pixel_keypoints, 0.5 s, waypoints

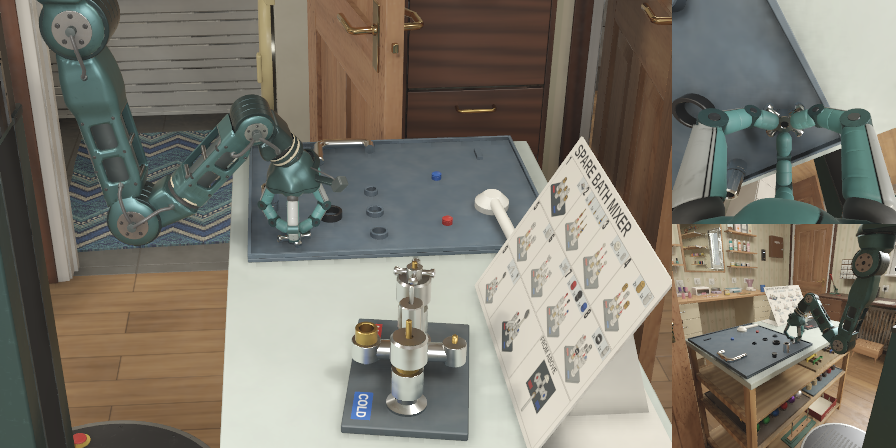R -71 18 1902, 1 87 48, -86 25 -44, 18, tips 0 -16 137, 15 9 137, -16 9 137. Base. Camera 956, -1 -88 -48

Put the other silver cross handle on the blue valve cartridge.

R456413497464504496453508499t500501498i495497497m506497497 B500500500
